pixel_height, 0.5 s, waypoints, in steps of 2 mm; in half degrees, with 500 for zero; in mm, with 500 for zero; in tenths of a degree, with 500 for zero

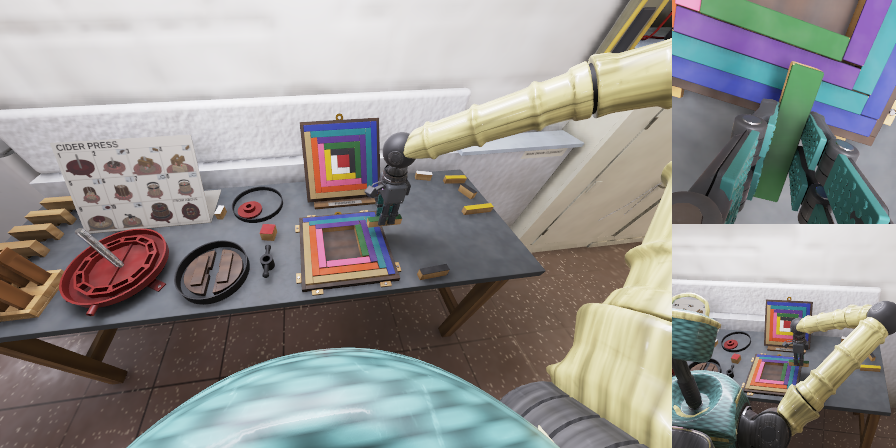R 157 540 535, -1 100 -1, -15 0 99, 21. Base. Camera 1347, 0 73 68, 100 0 0

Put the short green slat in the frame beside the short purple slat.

R347219401500502502492 B500500500
